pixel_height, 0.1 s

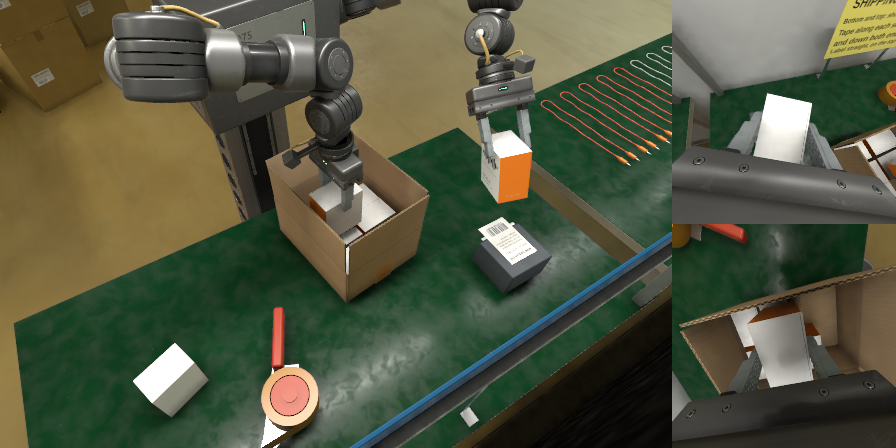R -10 640 567, 0 100 0, -60 0 80, 59. L 321 550 604, 20 69 -70, -98 15 -13, 59. Base. Camera 875, -1 79 61, 100 2 0

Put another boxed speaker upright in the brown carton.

R327180248500500500497 L506146325500500500498 B500500500
